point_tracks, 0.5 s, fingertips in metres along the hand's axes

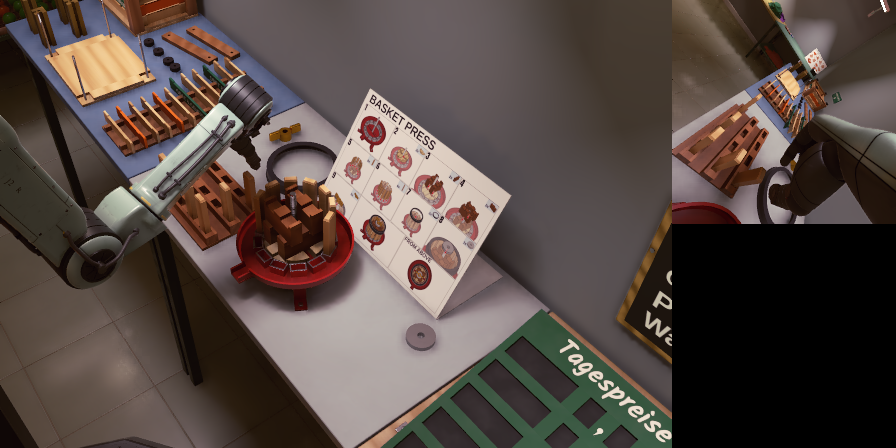R -176 -135 1421, 25 53 81, -57 -59 57, 18, tips 19 30 148, 20 82 150, 8 52 89, -13 48 79. Base. Camera 1103, 0 -70 -72
0: (223.3, 114.3, 1.324)
1: (250.8, 159.5, 1.411)
2: (241.1, 149.1, 1.432)
3 thumb: (0.019, 0.030, 0.148)
4 index: (0.020, 0.082, 0.150)
5 middle: (0.008, 0.052, 0.089)
6 ring: (-0.013, 0.048, 0.079)
base: (0.000, 0.000, 0.000)

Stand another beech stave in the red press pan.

0: (221.2, 127.6, 1.351)
1: (249.8, 169.3, 1.439)
2: (240.3, 159.0, 1.460)
4 index: (0.020, 0.081, 0.150)
5 middle: (0.008, 0.052, 0.090)
